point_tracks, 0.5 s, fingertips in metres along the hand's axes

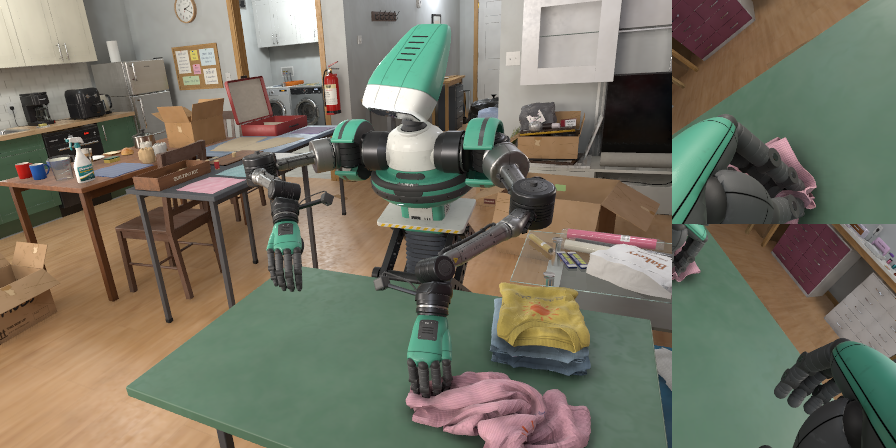R -88 129 1083, 10 98 17, 2 17 -98, 42, tips 15 18 125, 21 75 125, 4 75 125, -13 76 121, -27 78 109. L 160 307 897, 9 94 34, 31 -35 88, 0, tips 16 -39 126, 23 -52 126, 4 -51 126, -13 -47 122, -28 -49 109. Base. Camera 628, -9 -94 -34
0: (289.9, 228.4, 1.062)
1: (297.0, 276.5, 1.113)
2: (295.3, 284.4, 1.053)
3 thumb: (0.015, 0.018, 0.125)
4 index: (0.021, 0.075, 0.125)
5 middle: (0.004, 0.075, 0.125)
6 ring: (-0.013, 0.076, 0.121)
7 little: (-0.027, 0.078, 0.109)
10: (418.6, 331.9, 0.856)
11: (421.4, 383.5, 0.906)
12: (419.8, 390.5, 0.888)
13 thumb: (0.016, -0.039, 0.126)
14 index: (0.023, -0.052, 0.126)
15 middle: (0.004, -0.051, 0.126)
16 ring: (-0.013, -0.047, 0.122)
17 little: (-0.028, -0.049, 0.109)
base: (0.000, 0.000, 0.000)

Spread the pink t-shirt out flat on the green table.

0: (289.7, 228.8, 1.061)
1: (296.9, 276.9, 1.113)
2: (295.2, 284.9, 1.052)
3 thumb: (0.015, 0.019, 0.125)
4 index: (0.021, 0.074, 0.125)
10: (417.0, 322.6, 0.852)
11: (420.0, 374.6, 0.903)
12: (418.3, 381.5, 0.885)
13 thumb: (0.017, -0.064, 0.115)
14 index: (0.020, -0.038, 0.120)
15 middle: (0.005, -0.045, 0.122)
16 ring: (-0.013, -0.048, 0.122)
base: (0.000, 0.000, -0.001)
